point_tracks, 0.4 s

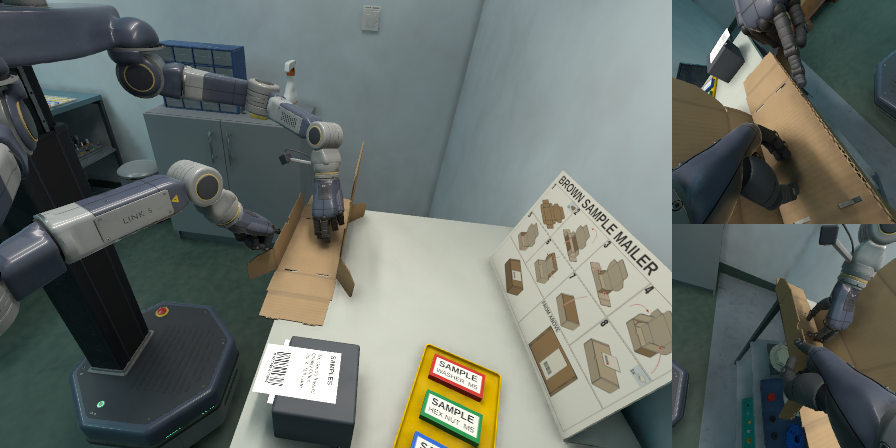R -192 69 729, -12 86 50, 68 -30 67, 0, tips 31 83 87, 27 142 99, 5 40 64, -10 38 59, -21 38 54. L -26 14 862, 11 68 73, 7 -74 67, 35, tips 15 -21 125, 23 -68 123, 6 -74 125, -10 -40 66, -22 -39 60. Base. Camera 1319, 6 -83 -56
0: (248.1, 206.6, 0.669)
1: (244.7, 255.9, 0.722)
2: (252.4, 252.6, 0.735)
3: (0.031, 0.083, 0.087)
4: (0.027, 0.142, 0.099)
5: (0.005, 0.040, 0.064)
6: (-0.010, 0.038, 0.059)
7: (-0.021, 0.038, 0.054)
10: (318.0, 194.4, 0.775)
11: (325.9, 220.5, 0.881)
12: (323.9, 236.2, 0.844)
13: (0.015, -0.021, 0.125)
14: (0.023, -0.068, 0.123)
15: (0.006, -0.074, 0.125)
16: (-0.010, -0.040, 0.066)
17: (-0.022, -0.039, 0.060)
base: (0.000, 0.000, 0.000)

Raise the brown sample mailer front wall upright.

0: (277.7, 196.0, 0.679)
1: (258.8, 247.7, 0.704)
2: (266.1, 247.0, 0.720)
3: (0.032, 0.083, 0.088)
4: (0.025, 0.148, 0.091)
10: (318.0, 202.7, 0.788)
11: (325.9, 223.4, 0.902)
12: (323.2, 245.0, 0.855)
13: (0.015, -0.021, 0.124)
14: (0.027, -0.104, 0.123)
15: (0.006, -0.076, 0.128)
17: (-0.021, -0.039, 0.060)
